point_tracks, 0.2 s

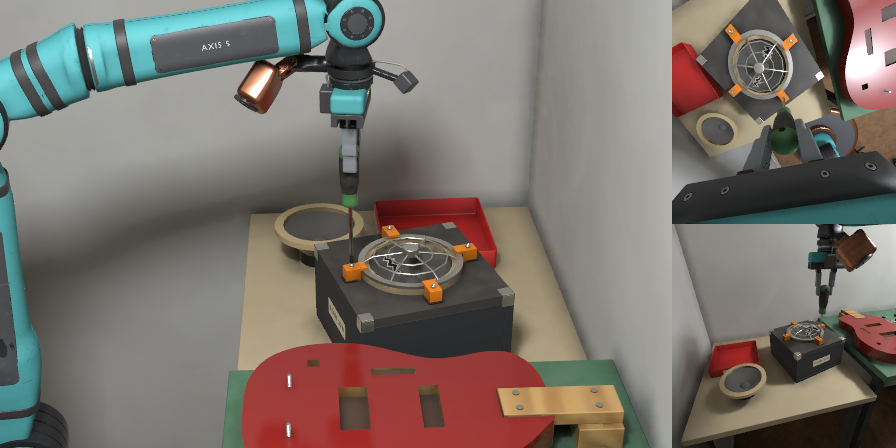R 23 -98 1678, 1 88 47, -13 47 -87, 31. Base. Camera 1814, -2 -88 -47
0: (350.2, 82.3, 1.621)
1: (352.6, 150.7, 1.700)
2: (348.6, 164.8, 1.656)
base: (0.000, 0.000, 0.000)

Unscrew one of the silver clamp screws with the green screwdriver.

0: (349.8, 81.5, 1.619)
1: (354.4, 154.7, 1.683)
2: (345.9, 159.1, 1.669)
